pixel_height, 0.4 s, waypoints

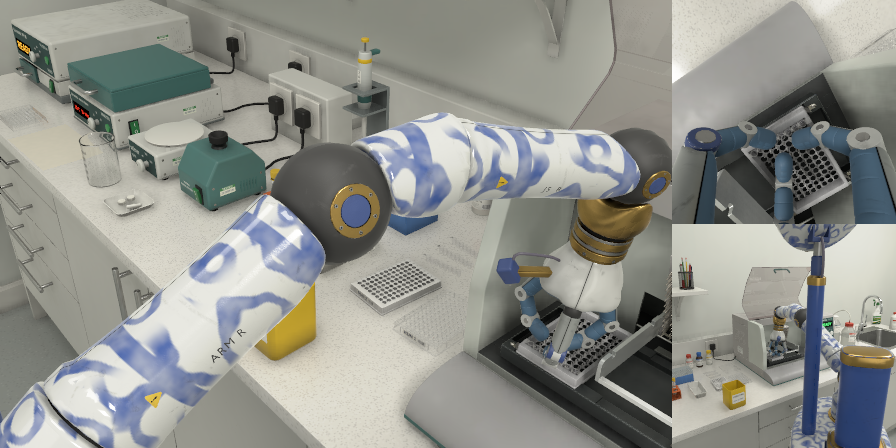R 250 555 640, -15 99 8, 38 -1 93, 18, tips 0 -17 133, 15 9 132, -15 9 132. Camera 674, 0 51 86, 100 1 0

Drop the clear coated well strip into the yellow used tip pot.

R547357103500500500501t500499499i500500500m500500500
